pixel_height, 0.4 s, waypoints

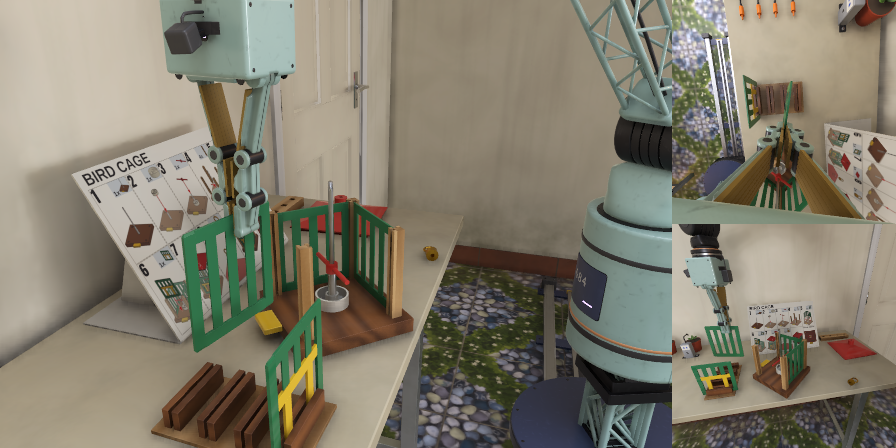R -116 219 586, -2 100 0, -84 -1 54, 2. Base. Camera 475, 0 37 93, 100 1 0

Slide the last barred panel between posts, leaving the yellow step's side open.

R337135334500548498498 B500500500
